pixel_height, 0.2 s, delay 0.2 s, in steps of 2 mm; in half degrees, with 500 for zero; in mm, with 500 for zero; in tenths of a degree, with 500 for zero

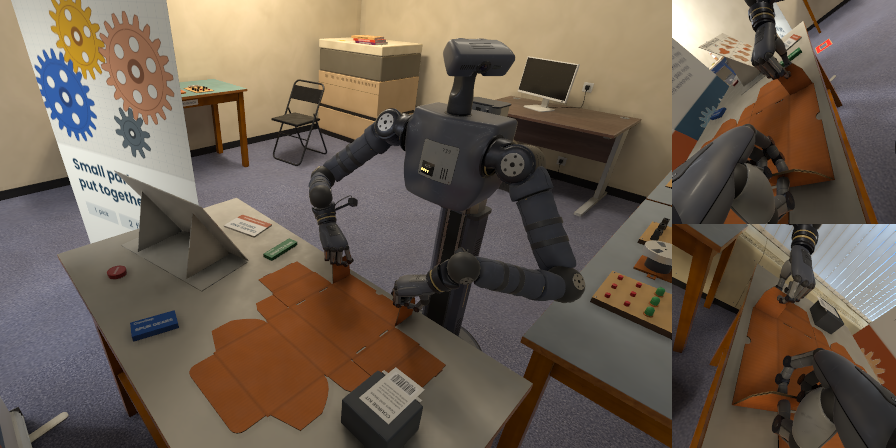R 31 706 992, 4 99 -10, 39 -11 -91, 0, tips 17 36 105, 24 49 107, 6 44 64, -10 40 60, -21 39 54. L 204 706 811, -10 99 4, 89 10 -45, 0, tips 16 -36 105, 20 -51 108, 6 -44 66, -10 -40 61, -21 -40 55. Base. Camera 1559, 1 49 87, 100 -3 0

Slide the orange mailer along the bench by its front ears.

R344270422501500500500t503507498i497495496m500501498r500501498l500500498 L398304422500500500501t503493497i501507496m500499497r500500497l500500497
